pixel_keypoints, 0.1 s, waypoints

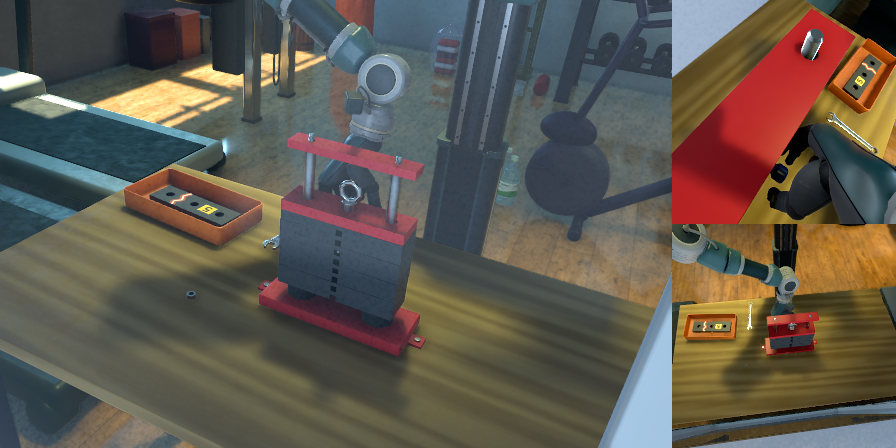R 34 2 928, 30 95 9, -87 24 44, 41, tips 15 20 124, 24 80 125, 6 73 125, -10 41 63, -22 40 58. Base. Camera 1395, 7 -87 -49

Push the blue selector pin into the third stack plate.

R501379510544483510507498511t500500500i500499501m500500500r500500502l501499500 B500500500
